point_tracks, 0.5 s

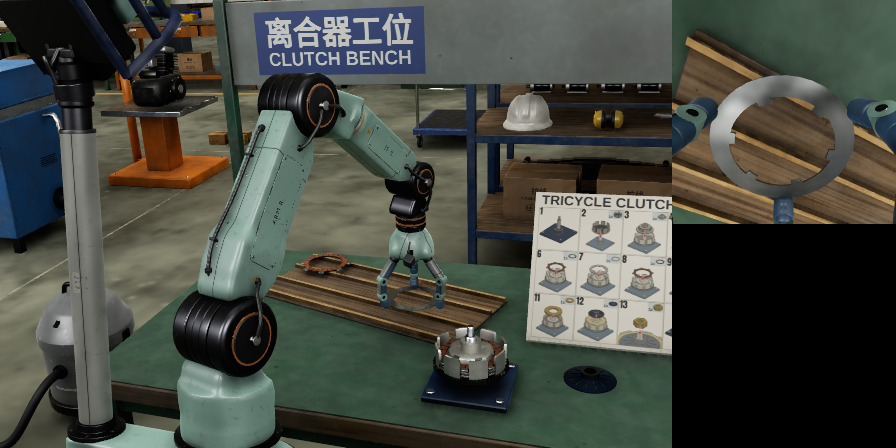R 158 146 1593, 6 94 35, -79 -17 59, 107, tips 0 -63 147, 53 30 147, -52 30 147. Base. Camera 772, -7 -94 -34
0: (410.2, 240.0, 1.551)
1: (438.3, 301.2, 1.556)
2: (386.3, 287.3, 1.631)
3: (0.000, -0.063, 0.147)
4: (0.053, 0.030, 0.147)
5: (-0.052, 0.030, 0.147)
base: (0.000, 0.000, 0.000)

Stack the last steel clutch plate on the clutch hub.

0: (432.4, 226.9, 1.442)
1: (459.3, 291.8, 1.450)
2: (408.8, 279.5, 1.516)
3: (0.000, -0.058, 0.147)
4: (0.046, 0.026, 0.147)
5: (-0.046, 0.026, 0.147)
